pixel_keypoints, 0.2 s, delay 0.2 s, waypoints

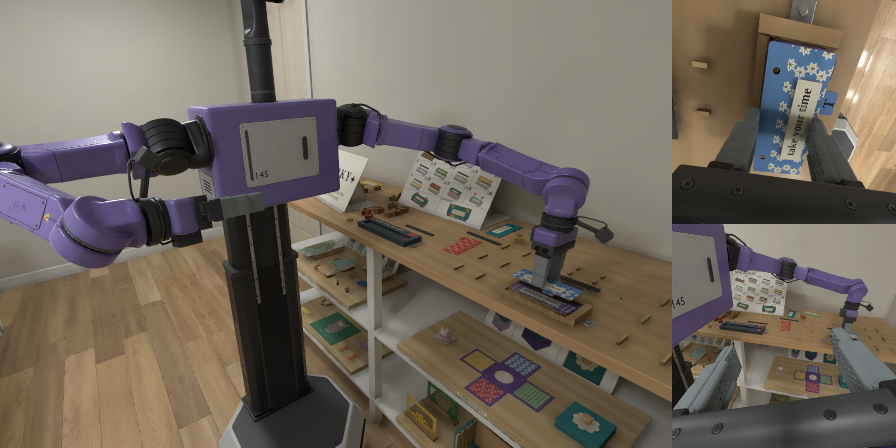R -161 -34 616, 72 -21 66, 68 0 -73, 94. L 484 124 858, -2 94 33, -84 17 -52, 49. Base. Camera 505, -5 -93 -35

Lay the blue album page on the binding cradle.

R329490499 L717513505699590507714580502 B501500500
